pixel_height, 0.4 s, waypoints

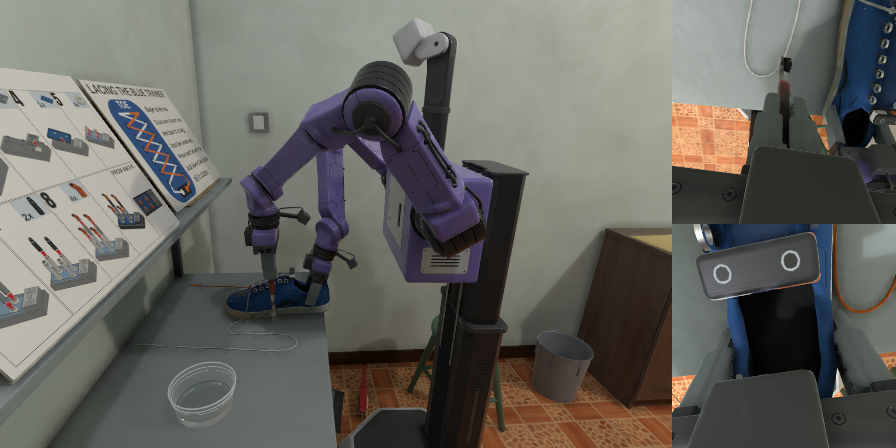R -64 523 928, -29 96 -4, -12 0 99, 73. L -148 376 766, 3 99 10, -7 -10 99, 9. Base. Camera 567, 1 31 95, 100 -2 0

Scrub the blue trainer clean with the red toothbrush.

R309295037500499498490 L276271177502483495491 B500500500
